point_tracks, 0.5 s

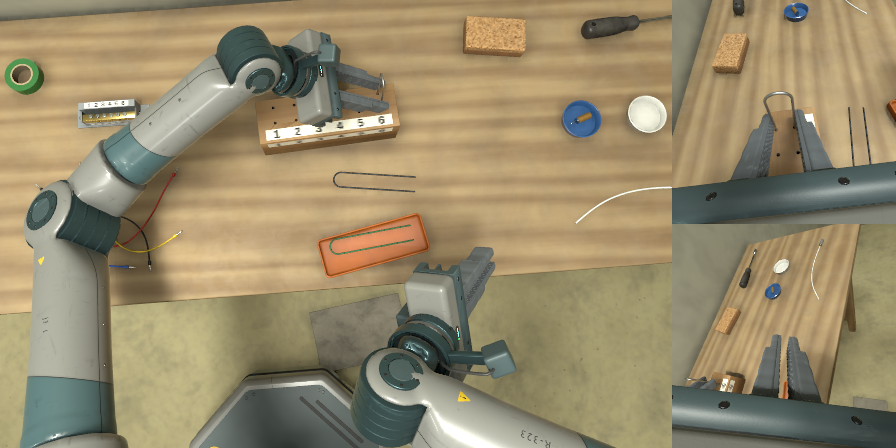R 189 49 696, 53 -44 73, 22 90 38, 9. L 68 -213 891, 70 0 71, 15 98 -14, 29. Camera 956, 0 -14 -99
0: (446.5, 313.0, 0.608)
1: (480.1, 251.0, 0.690)
2: (482.7, 270.7, 0.701)
10: (324.2, 80.6, 0.806)
11: (378.6, 108.1, 0.888)
12: (374.0, 80.3, 0.895)

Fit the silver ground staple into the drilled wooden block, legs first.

0: (446.5, 313.0, 0.608)
1: (480.1, 250.8, 0.690)
2: (482.7, 270.8, 0.701)
10: (324.8, 82.1, 0.813)
11: (376.9, 101.3, 0.898)
12: (375.1, 90.0, 0.901)
